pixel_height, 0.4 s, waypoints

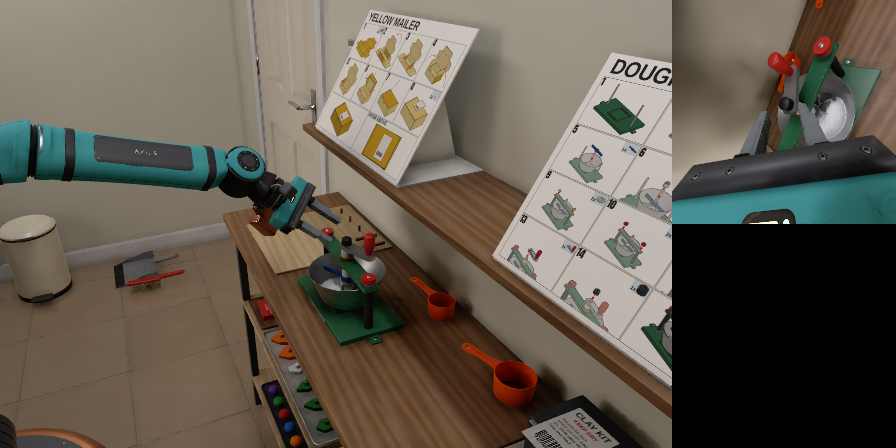R -25 529 1026, 80 60 -1, -39 52 -76, 40. Base. Camera 722, -1 45 89, 100 2 0

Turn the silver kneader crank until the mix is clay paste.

R347226214451455490500 B500500500
